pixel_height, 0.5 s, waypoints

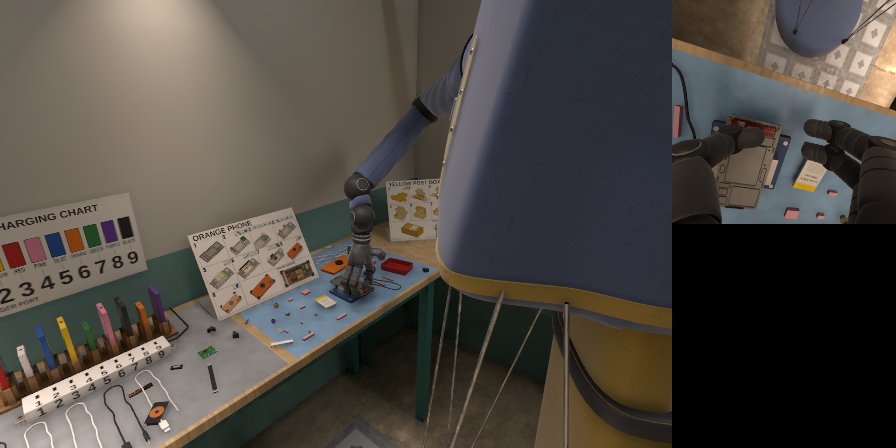R 51 628 1084, -6 99 -9, -54 -11 -83, 44, tips 0 -34 159, 15 32 160, -15 32 159. Base. Camera 676, -2 33 94, 100 5 0

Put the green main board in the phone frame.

R303304061503510497501t500500500i500500500m500499500
